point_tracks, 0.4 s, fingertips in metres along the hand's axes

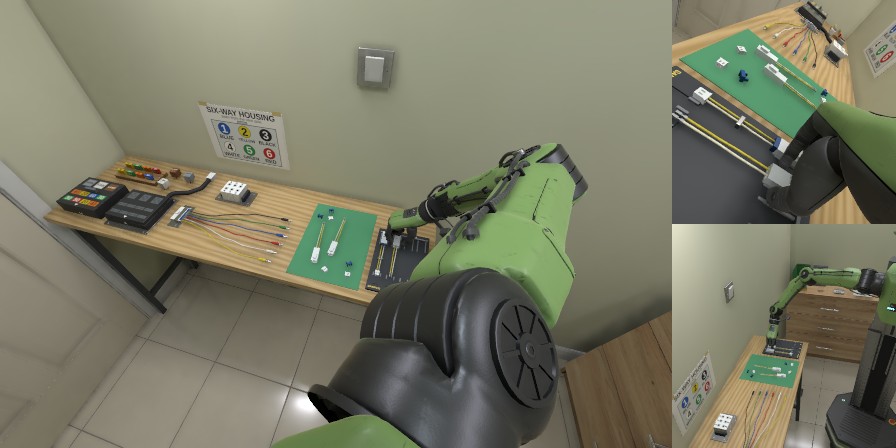R 188 53 863, 0 64 77, -96 -22 19, 13, tips 15 27 124, 15 67 126, 6 43 73, -10 41 64. Head -55 48. Camera 1505, 0 -67 -74
0: (403.8, 214.0, 0.771)
1: (401.8, 241.5, 0.860)
2: (391.2, 239.0, 0.866)
3 thumb: (0.015, 0.027, 0.124)
4 index: (0.015, 0.067, 0.126)
5 middle: (0.006, 0.043, 0.073)
6 ring: (-0.010, 0.041, 0.064)
head: (-0.961, 0.839)

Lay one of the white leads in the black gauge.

0: (404.4, 214.3, 0.771)
1: (402.6, 241.8, 0.860)
2: (391.4, 239.2, 0.866)
3 thumb: (0.015, 0.025, 0.124)
4 index: (0.015, 0.066, 0.125)
5 middle: (0.006, 0.043, 0.074)
6 ring: (-0.010, 0.040, 0.066)
